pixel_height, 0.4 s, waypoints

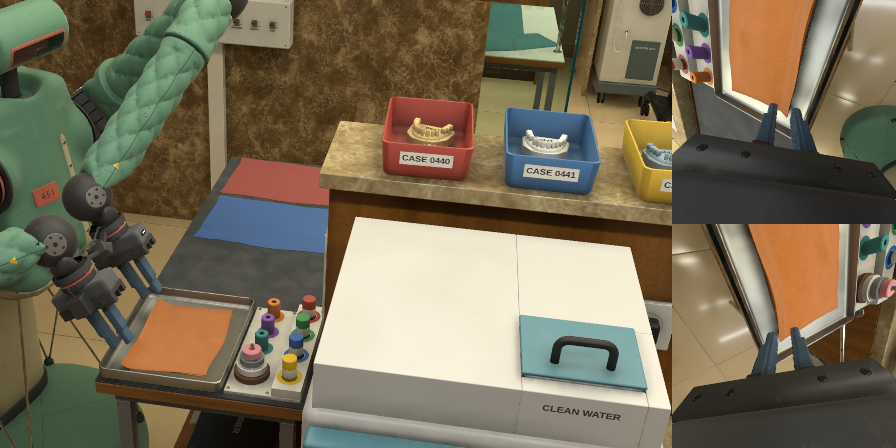R -334 948 1261, 49 87 -8, 85 -50 -14, 20. L -310 946 1414, 49 87 -8, -86 50 14, 20. Base. Camera 998, 2 49 87, 100 -4 0

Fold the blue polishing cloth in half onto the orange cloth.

R120323074503500513500 L150274076502500514500 B500500500
